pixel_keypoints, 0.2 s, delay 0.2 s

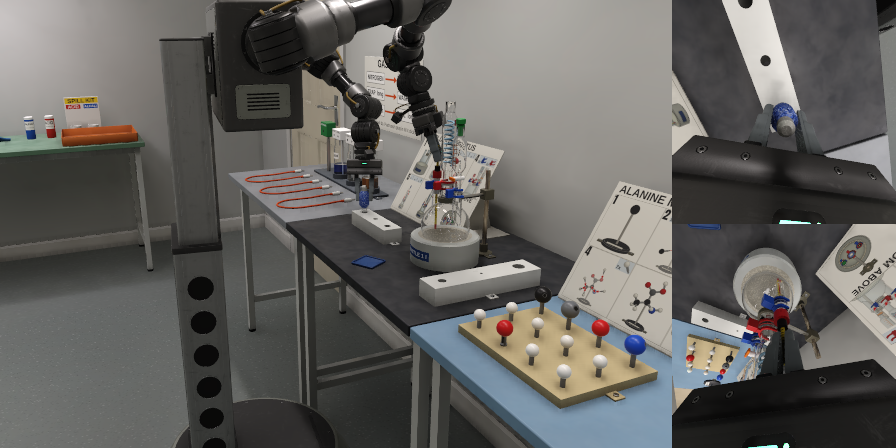R 273 -180 1640, 33 93 16, 38 -28 88, 5. L 90 -85 1964, -2 100 5, -99 -2 13, 30. Base. Camera 601, -1 -95 -30

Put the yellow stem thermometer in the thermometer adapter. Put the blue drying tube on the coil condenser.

R587334500598401494602396505 L528388494521444494534444495 B500500500
